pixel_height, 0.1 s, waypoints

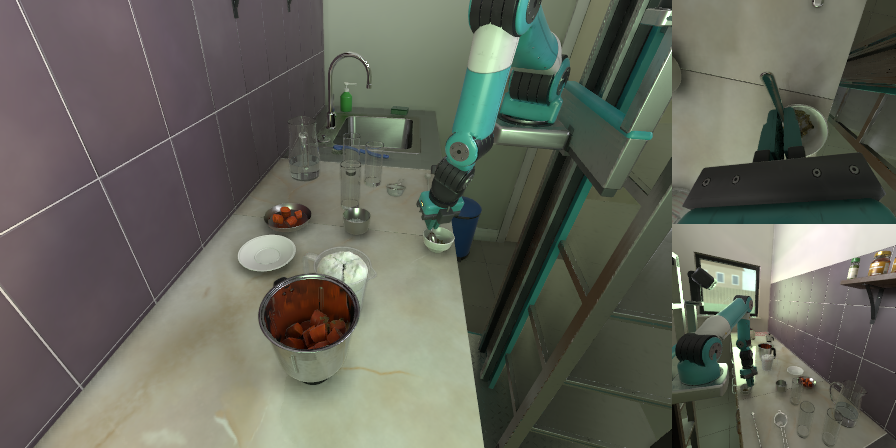R 252 495 729, -3 93 36, 99 -3 16, 5. Camera 568, 0 57 82, 100 1 0

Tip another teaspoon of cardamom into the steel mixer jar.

R429221071492467504495
